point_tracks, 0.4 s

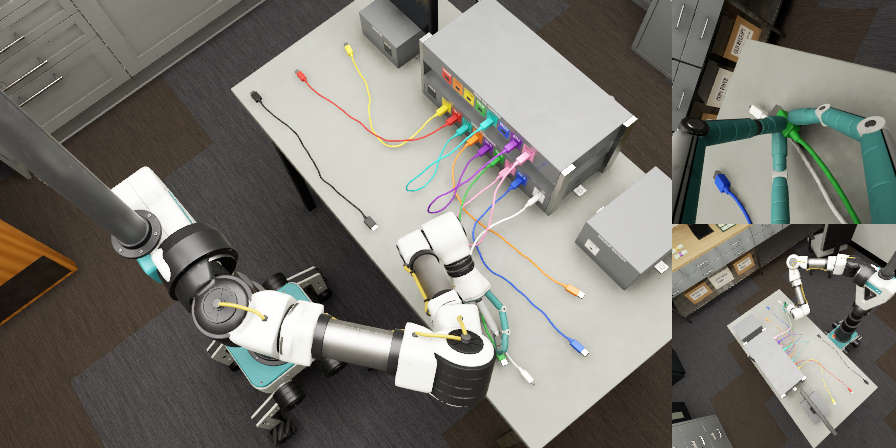R 351 274 1354, 44 87 22, -13 -19 97, 5, tips 0 -3 196, 11 4 199, -11 1 198. Base. Camera 1428, -15 -36 -92
0: (476.3, 303.1, 1.327)
1: (499.8, 352.2, 1.342)
2: (495.5, 347.8, 1.366)
3: (0.000, -0.003, 0.196)
4: (0.011, 0.004, 0.199)
5: (-0.011, 0.001, 0.198)
base: (0.000, 0.000, 0.000)

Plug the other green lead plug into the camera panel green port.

0: (456.7, 269.0, 1.306)
1: (496.0, 309.8, 1.317)
2: (486.9, 306.4, 1.353)
3: (0.000, 0.009, 0.191)
4: (-0.016, -0.009, 0.186)
5: (0.015, -0.009, 0.186)
